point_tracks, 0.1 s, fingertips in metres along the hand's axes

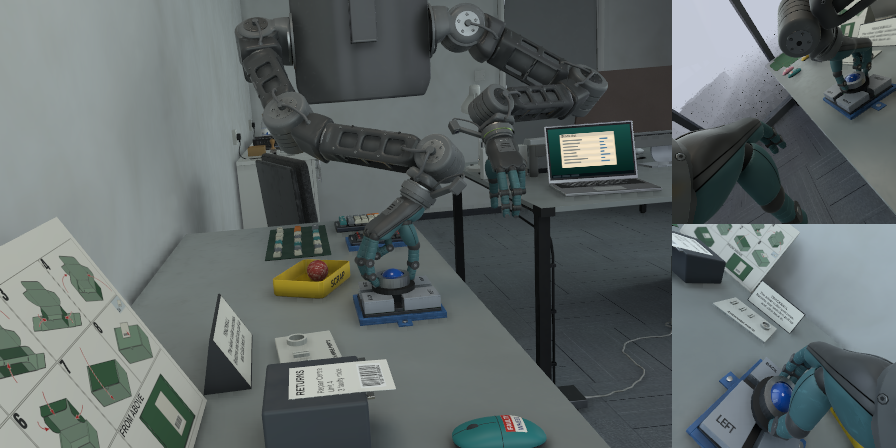R 97 91 1118, 7 98 21, -97 12 -21, 51, tips 12 12 124, 24 78 125, 6 77 125, -10 43 56. L 334 -35 1280, 8 98 20, -7 -20 98, 88, tips 15 5 124, 24 -98 125, 6 -99 125, -10 -40 66. Base. Camera 391, -8 -97 -21
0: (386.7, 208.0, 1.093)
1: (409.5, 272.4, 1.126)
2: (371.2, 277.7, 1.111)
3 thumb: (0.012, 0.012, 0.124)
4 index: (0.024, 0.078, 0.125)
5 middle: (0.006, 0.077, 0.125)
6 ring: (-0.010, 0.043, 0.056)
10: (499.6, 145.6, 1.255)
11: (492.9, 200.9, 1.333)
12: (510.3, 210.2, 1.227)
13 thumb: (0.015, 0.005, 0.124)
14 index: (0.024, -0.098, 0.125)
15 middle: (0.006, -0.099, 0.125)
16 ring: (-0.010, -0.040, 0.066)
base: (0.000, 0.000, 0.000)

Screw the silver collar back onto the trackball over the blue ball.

0: (388.6, 208.5, 1.093)
1: (407.7, 273.4, 1.124)
2: (377.2, 277.7, 1.112)
3 thumb: (0.017, 0.040, 0.119)
4 index: (0.022, 0.061, 0.122)
5 middle: (0.005, 0.061, 0.120)
6 ring: (-0.010, 0.042, 0.056)
10: (500.4, 145.4, 1.255)
11: (493.7, 200.7, 1.332)
12: (511.2, 210.0, 1.226)
14 index: (0.024, -0.099, 0.125)
15 middle: (0.006, -0.100, 0.125)
